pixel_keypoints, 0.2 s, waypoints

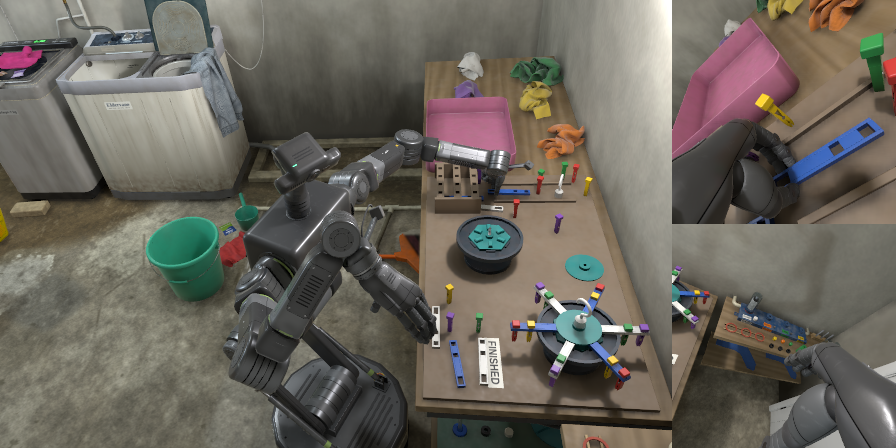R 127 179 1066, 11 74 66, 86 26 -44, 96, tips 15 -12 123, 21 106 124, 4 106 125, -13 107 122, -28 104 102. L 584 -126 2037, 11 74 66, -13 67 -73, 16, tips 15 -29 124, 24 -60 126, 7 -61 125, -10 -40 62, -21 -40 56. Base. Camera 1352, -12 -74 -66

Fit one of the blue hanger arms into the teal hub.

R562575500 L661390484659434487658429482t502477492i498512496m500510496r500500497l500500498 B500500500
